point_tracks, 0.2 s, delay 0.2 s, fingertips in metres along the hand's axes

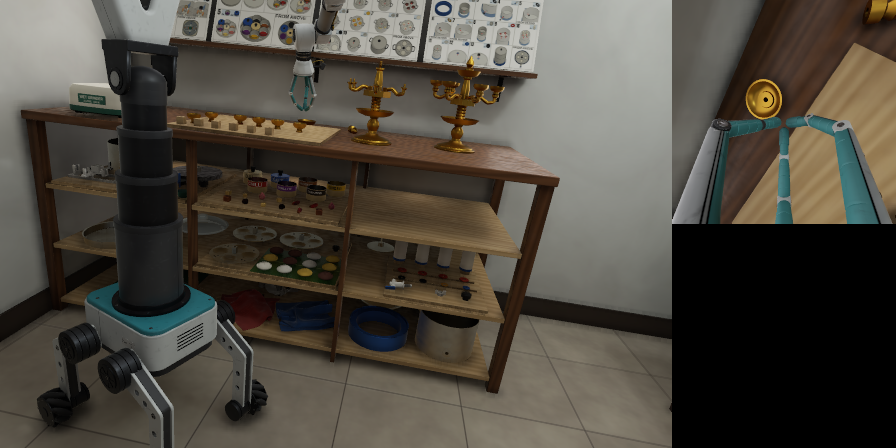R -134 -484 1772, -4 78 62, -18 61 -77, 8, tips 0 -12 197, 9 5 196, -7 5 196. Base. Camera 1016, 10 -94 -33
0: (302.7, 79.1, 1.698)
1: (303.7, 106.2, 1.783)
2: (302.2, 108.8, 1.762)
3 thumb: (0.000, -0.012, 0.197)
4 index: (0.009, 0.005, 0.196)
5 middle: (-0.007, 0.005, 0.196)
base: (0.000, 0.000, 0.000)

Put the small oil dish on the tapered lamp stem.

0: (304.5, 84.8, 1.725)
1: (305.9, 110.4, 1.817)
2: (303.4, 114.7, 1.783)
3 thumb: (0.000, -0.018, 0.199)
4 index: (0.016, 0.009, 0.200)
5 middle: (-0.016, 0.009, 0.200)
